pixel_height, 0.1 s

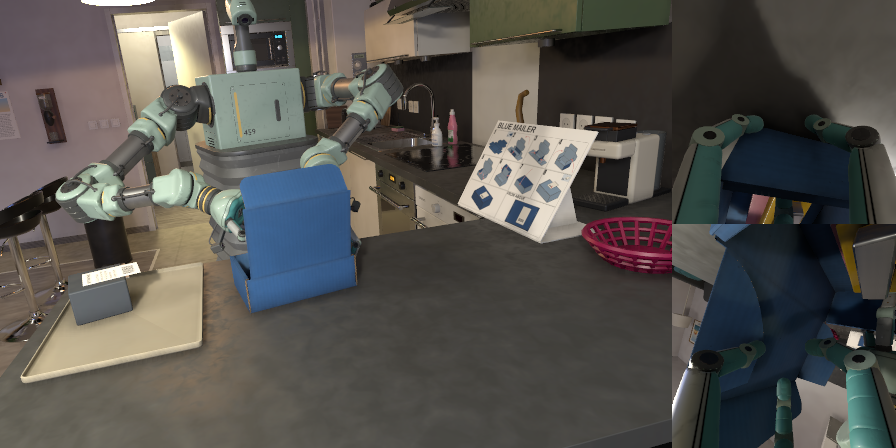R -148 293 928, 86 36 -36, 45 -21 87, 53, tips 0 -33 146, 31 18 147, -31 18 146. L -36 432 1072, 8 100 -1, 94 -8 -32, 53, tips 0 36 147, 30 -18 146, -29 -17 146. Base. Camera 451, -3 30 95, 100 9 0

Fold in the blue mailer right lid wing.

R276229157500500500502t500496501i500500500m500500500 L336264009503500498510t500500500i498499500m487492504 B500500500
